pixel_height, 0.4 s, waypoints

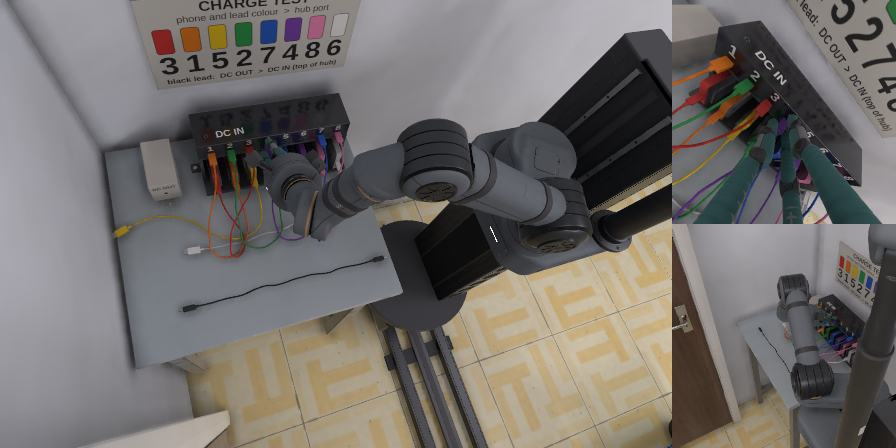R -4 824 516, -27 59 76, -20 -81 55, 19. Base. Camera 960, 16 91 39, 99 -17 0

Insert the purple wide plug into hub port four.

R270149136500500500515 B500500500
